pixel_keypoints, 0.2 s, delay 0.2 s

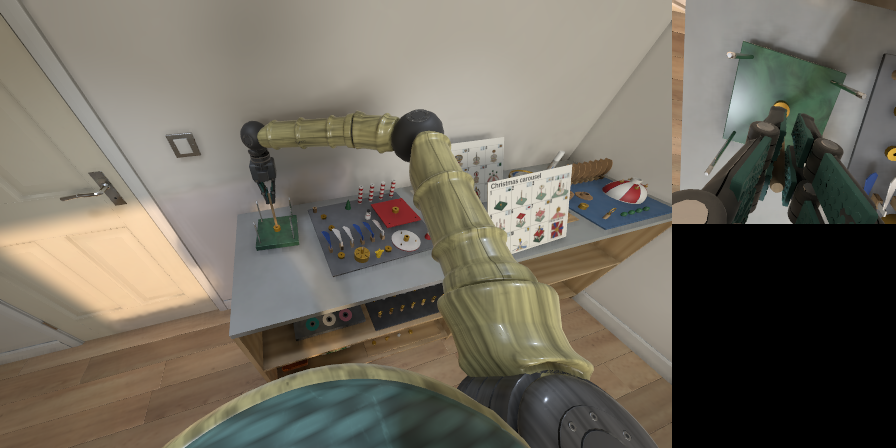R -252 -105 857, 1 74 67, 98 -13 13, 9. Base. Head -21 42. Camera 1487, 0 -74 -68

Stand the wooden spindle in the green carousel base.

R428418507432460508437460506
